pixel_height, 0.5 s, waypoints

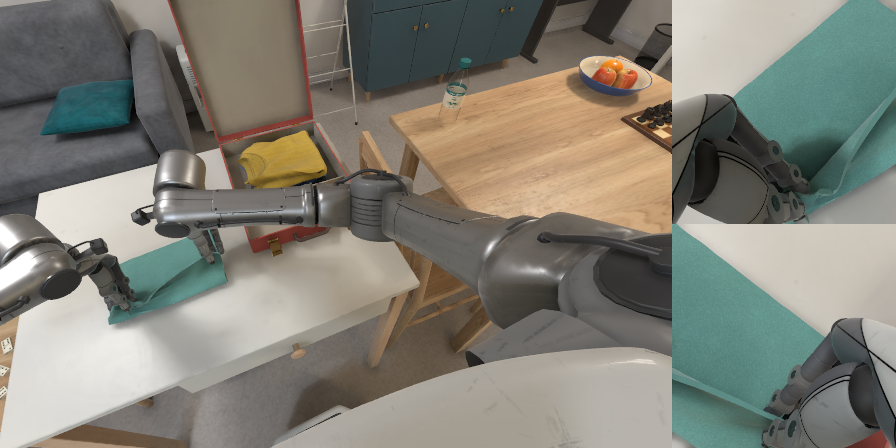R -284 632 381, 21 88 -43, -46 47 75, 0, tips 16 38 136, 24 54 136, 6 53 136, -11 52 131. L -434 639 274, 25 88 -41, 32 -48 -82, 0, tips 17 -41 135, 28 -54 136, 6 -57 135, -11 -51 131. Base. Head -24 53. Camera 683, 0 80 60, 100 0 0

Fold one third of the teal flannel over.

R209254037488500493500t504529489i497485494m499492496 L125300038488499496500t503474490i494514494m500507497r500499500 B500500500
